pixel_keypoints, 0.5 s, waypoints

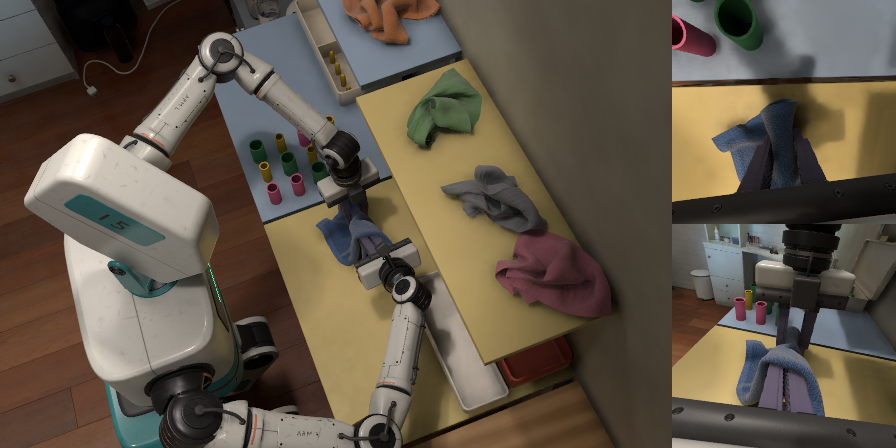R 59 15 1624, -34 -48 81, 90 -42 13, 4. L 48 -16 1699, 15 52 84, 88 -45 13, 27. Base. Camera 1515, -9 -47 -88

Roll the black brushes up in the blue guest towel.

R546550500521511500528506500 L512447502524484502510496502 B500500500
